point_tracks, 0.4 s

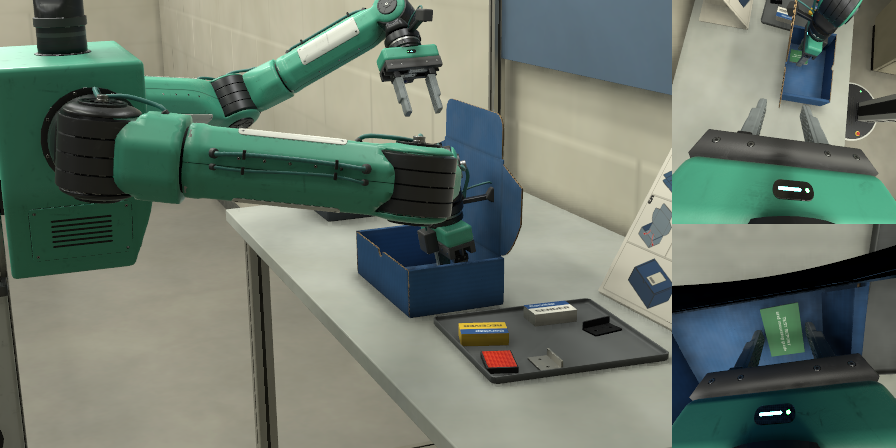R 202 105 1793, 20 92 33, 33 25 -91, 62. L 161 -217 1984, 23 91 -35, -95 13 -29, 50. Base. Camera 602, -3 -96 -27
0: (443.4, 219.6, 1.754)
1: (445.2, 278.3, 1.830)
2: (466.0, 293.2, 1.756)
10: (405.0, 51.2, 2.026)
11: (403.8, 108.0, 1.974)
12: (438.8, 104.3, 1.994)
base: (0.000, 0.000, 0.000)

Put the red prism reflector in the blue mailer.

0: (443.9, 208.6, 1.748)
1: (445.6, 267.8, 1.825)
2: (466.6, 282.5, 1.750)
10: (404.9, 51.1, 2.026)
11: (403.8, 107.9, 1.974)
12: (438.7, 104.3, 1.994)
